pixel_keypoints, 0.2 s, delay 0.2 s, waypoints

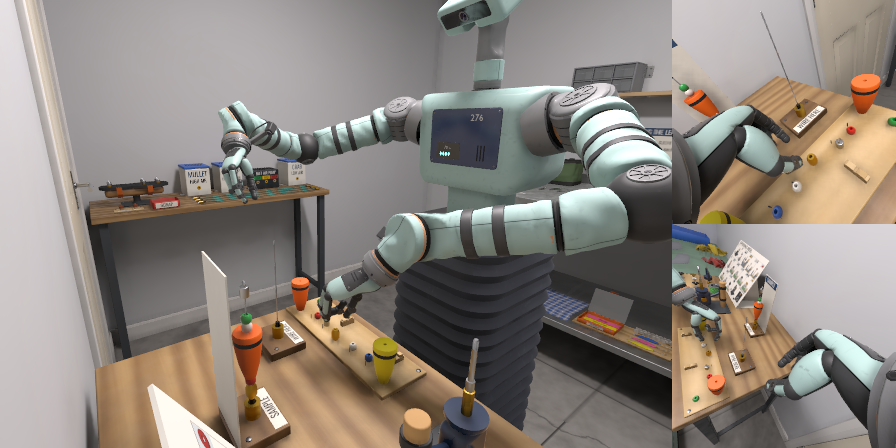R -187 -59 756, 39 91 12, -35 26 -90, 12, tips 13 22 104, 13 57 106, 5 37 63. L 2 163 633, -13 80 58, 94 -9 33, 14, tips 13 -21 104, 13 -58 105, 6 -37 62. Base. Camera 407, 1 -96 -28

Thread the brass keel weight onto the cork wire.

R389379500416457496409460503t500500500i500500499m500500500 L511570507512640507491645505t500501500i500500500m500500500 B500500500
